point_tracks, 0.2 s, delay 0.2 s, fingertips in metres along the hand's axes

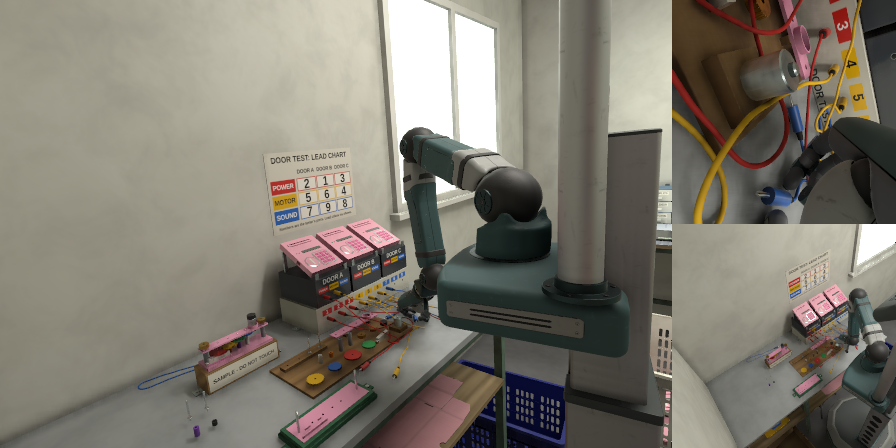R 259 305 1159, 40 76 51, -74 -5 67, 12, tips 17 28 106, 17 66 107, 6 43 74. Camera 527, -10 -98 -18
0: (404.2, 293.2, 1.098)
1: (420.0, 319.1, 1.149)
2: (411.2, 316.8, 1.170)
3 thumb: (0.017, 0.028, 0.106)
4 index: (0.017, 0.066, 0.107)
5 middle: (0.006, 0.043, 0.074)

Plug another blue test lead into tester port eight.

0: (402.3, 294.3, 1.097)
1: (416.8, 319.8, 1.151)
2: (409.9, 318.1, 1.167)
3 thumb: (0.017, 0.032, 0.106)
4 index: (0.018, 0.060, 0.108)
